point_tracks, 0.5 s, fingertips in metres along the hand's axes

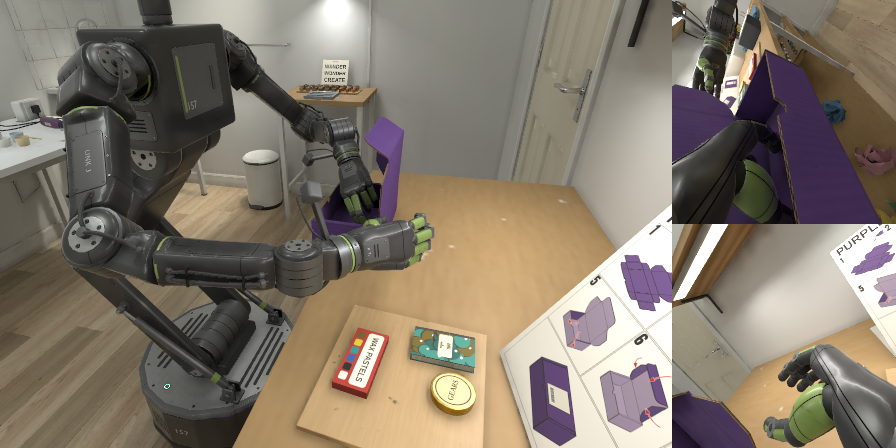R 111 -5 674, 34 -26 90, 94 -1 -35, 47, tips 15 16 125, 21 78 125, 4 78 125, -12 78 122, -28 80 109. L 69 -17 952, 43 83 35, 11 -44 89, 79, tips 8 0 124, 19 -95 124, 6 -94 125, -10 -40 65, -21 -39 59. Base. Camera 1241, -1 -88 -48
0: (383.4, 241.0, 0.565)
1: (380.2, 220.4, 0.685)
2: (418.8, 220.0, 0.662)
3 thumb: (0.015, 0.016, 0.125)
4 index: (0.021, 0.078, 0.125)
5 middle: (0.004, 0.078, 0.125)
6 ring: (-0.012, 0.078, 0.122)
7 little: (-0.028, 0.080, 0.109)
10: (342.2, 173.3, 0.910)
11: (364.0, 207.9, 0.997)
12: (362.1, 225.1, 0.908)
13 thumb: (0.008, 0.000, 0.124)
14 index: (0.019, -0.095, 0.124)
15 middle: (0.006, -0.094, 0.125)
16 ring: (-0.010, -0.040, 0.065)
17 little: (-0.021, -0.039, 0.059)
base: (0.000, 0.000, 0.000)

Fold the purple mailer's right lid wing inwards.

0: (382.9, 235.7, 0.609)
1: (377.8, 213.7, 0.728)
2: (413.8, 218.3, 0.709)
3 thumb: (0.015, 0.015, 0.125)
4 index: (0.021, 0.077, 0.125)
10: (343.3, 179.4, 0.922)
11: (363.8, 213.2, 1.010)
12: (361.6, 230.8, 0.923)
13 thumb: (0.015, 0.000, 0.125)
14 index: (0.024, -0.093, 0.126)
15 middle: (0.006, -0.093, 0.125)
